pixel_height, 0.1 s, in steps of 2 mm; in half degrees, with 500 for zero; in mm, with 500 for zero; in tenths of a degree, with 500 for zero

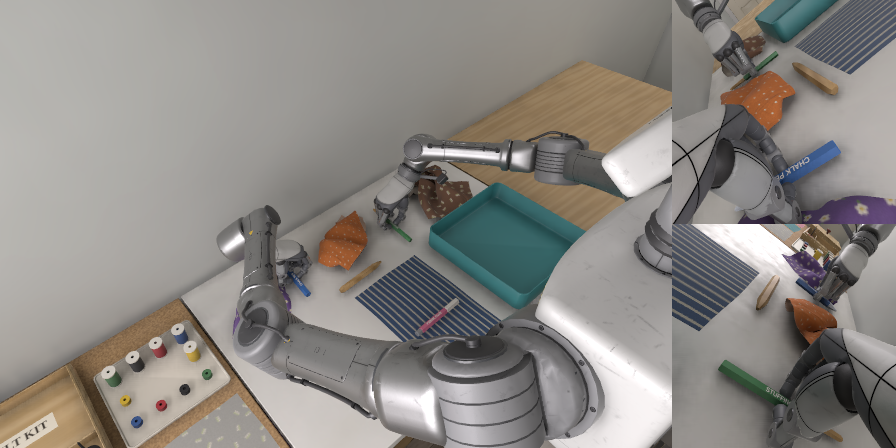R 108 980 987, 0 100 0, -83 0 -56, 0, tips 18 39 122, 19 64 123, 7 47 73, -11 44 65. L -156 980 805, 1 100 0, -80 1 -60, 3, tips 17 -37 122, 19 -65 124, 7 -47 72, -11 -45 64. Base. Camera 1783, -4 70 71, 100 5 0

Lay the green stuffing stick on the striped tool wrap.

R392224402500500500499t500505499i501496499m500500497r500501498 L294278403500500500497t501495498i501505498m500500499r500500499 B500500500
